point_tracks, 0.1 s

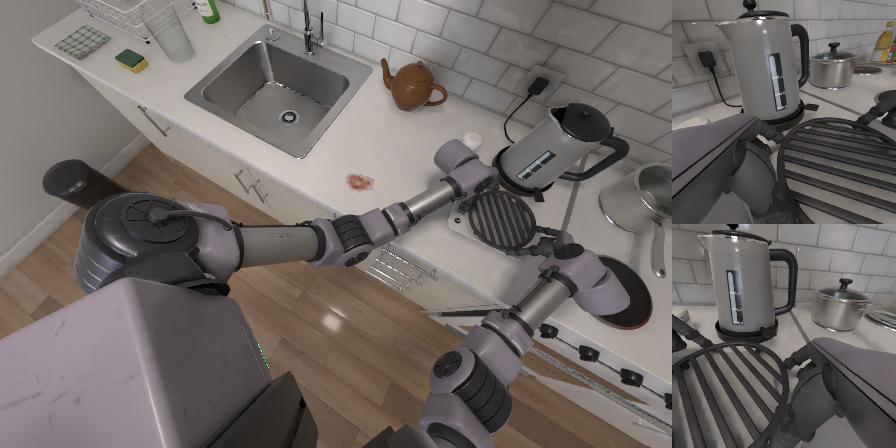R 520 45 663, -26 -8 96, 85 -49 19, 69, tips 11 -13 123, 25 98 127, 5 45 63, -12 43 56, -28 40 51. L 427 -76 710, 32 67 67, -77 60 -23, 68, tips 8 11 123, 25 -100 126, 5 -45 63, -12 -43 56, -28 -40 51. Base. Camera 1576, 0 -36 -93
0: (579.0, 247.0, 0.548)
1: (513.5, 247.7, 0.654)
2: (536.2, 231.4, 0.672)
3: (0.011, -0.013, 0.123)
4: (0.025, 0.098, 0.127)
5: (0.005, 0.045, 0.063)
6: (-0.012, 0.043, 0.056)
7: (-0.028, 0.040, 0.051)
10: (484.8, 162.8, 0.629)
11: (471.1, 205.8, 0.700)
12: (489.9, 188.5, 0.720)
13: (0.008, 0.011, 0.123)
14: (0.025, -0.100, 0.126)
15: (0.005, -0.045, 0.063)
16: (-0.012, -0.043, 0.056)
17: (-0.028, -0.040, 0.051)
base: (0.000, 0.000, 0.000)

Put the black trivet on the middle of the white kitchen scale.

0: (573.5, 245.0, 0.557)
1: (511.4, 244.6, 0.665)
2: (530.4, 230.9, 0.679)
3: (0.019, -0.005, 0.126)
4: (0.023, 0.092, 0.129)
10: (485.3, 166.3, 0.634)
11: (473.4, 207.4, 0.706)
12: (489.4, 192.7, 0.723)
13: (0.015, 0.002, 0.126)
14: (0.025, -0.094, 0.128)
16: (-0.012, -0.042, 0.056)
17: (-0.027, -0.040, 0.052)
